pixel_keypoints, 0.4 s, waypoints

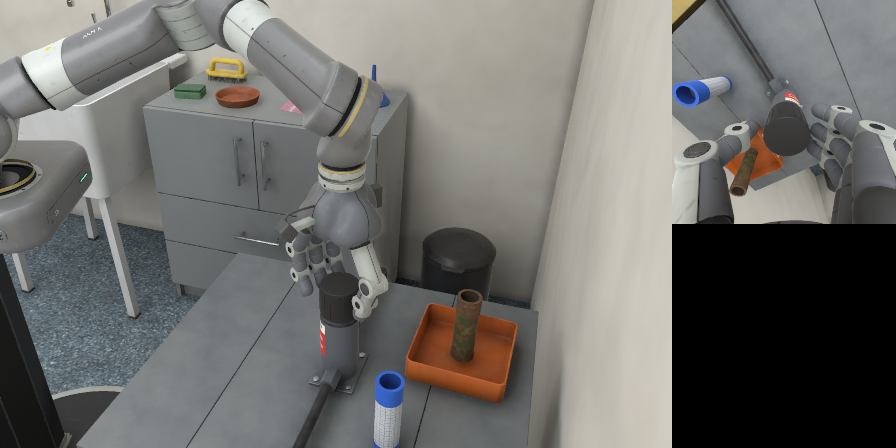R 8 96 875, 0 85 52, -60 -42 69, 71, tips 0 -47 176, 30 44 178, 0 47 178, -30 45 178. Camera 696, 0 -85 -52

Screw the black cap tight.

R505489501533605523477586480t500499500i500501500m500499500r500501500
